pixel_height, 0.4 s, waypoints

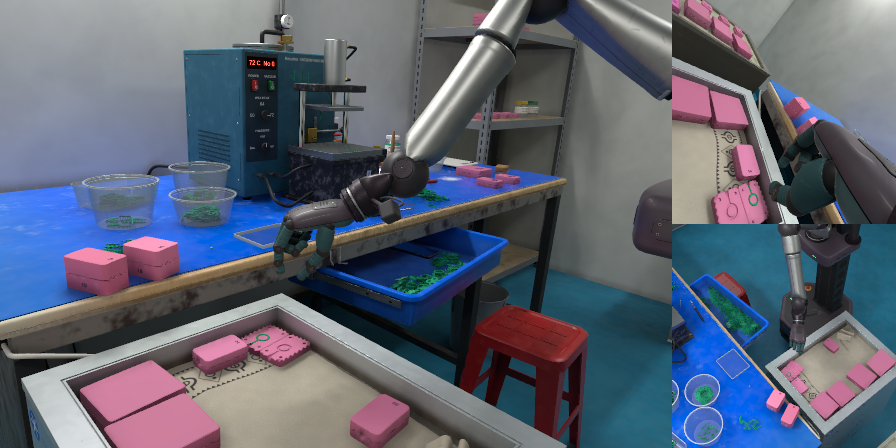R -60 298 744, -32 94 5, -94 -32 -10, 9, tips 15 29 124, 15 64 125, 6 44 75, -10 40 66, -21 39 59. Camera 466, 1 28 96, 100 -4 0

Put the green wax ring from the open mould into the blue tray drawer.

R260300086495497462500i499501500m500500500l500500500
